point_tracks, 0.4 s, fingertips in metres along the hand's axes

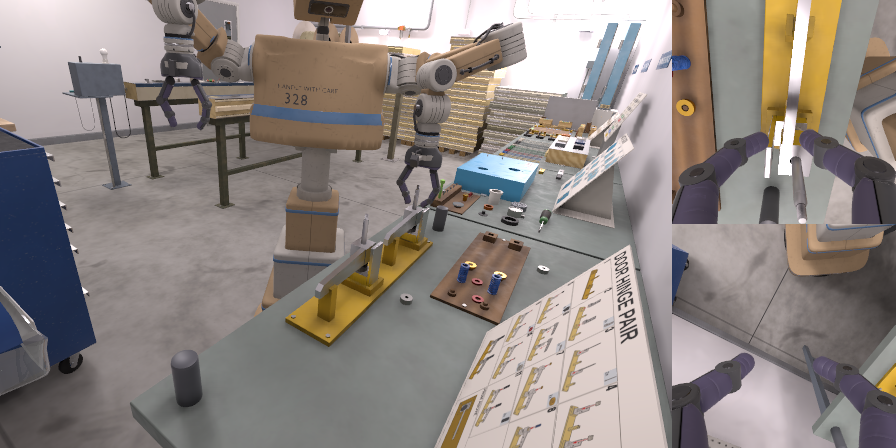R -352 -240 841, -8 90 42, 99 13 -9, 50, tips 0 -33 146, 0 33 147. L 213 -63 948, -6 90 43, -89 -25 39, 26, tips 0 21 146, 0 -21 146. Base. Camera 1311, 8 -90 -42
0: (180.3, 65.6, 0.791)
1: (171.6, 119.6, 0.844)
2: (199.7, 122.5, 0.838)
3 thumb: (0.000, -0.033, 0.146)
4 index: (0.000, 0.033, 0.147)
10: (422.8, 155.2, 0.896)
11: (406.8, 197.6, 0.957)
12: (423.5, 201.4, 0.939)
13 thumb: (0.000, 0.021, 0.146)
14 index: (0.000, -0.021, 0.146)
base: (0.000, 0.000, 0.000)

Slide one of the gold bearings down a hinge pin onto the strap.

0: (180.4, 65.6, 0.790)
1: (171.7, 119.5, 0.844)
2: (199.9, 122.5, 0.838)
3 thumb: (0.000, -0.034, 0.146)
10: (438.3, 151.4, 0.878)
11: (421.2, 196.8, 0.926)
12: (437.9, 196.8, 0.934)
